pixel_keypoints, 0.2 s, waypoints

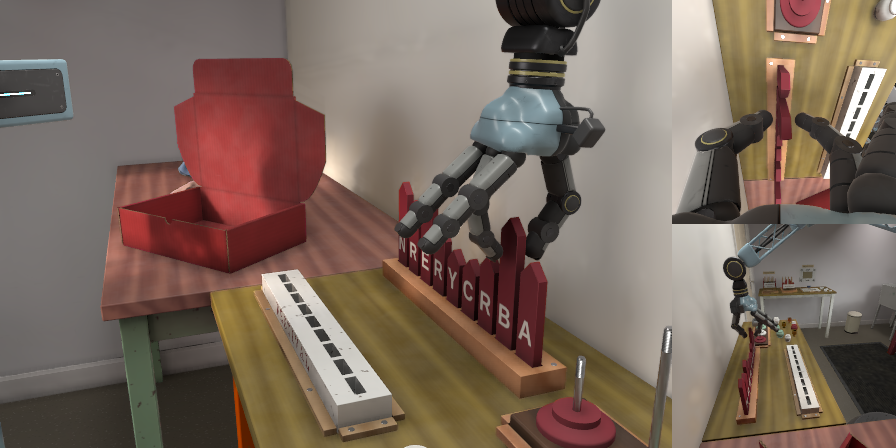R 207 19 719, -5 97 25, -95 3 -31, 30, tips 0 -28 176, 30 125 157, 0 25 178, -30 125 157. Base. Camera 385, -3 -96 -28

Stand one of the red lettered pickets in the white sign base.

R688366500690518498659520502t500505500i500500500m500495500r500500500 B500500500
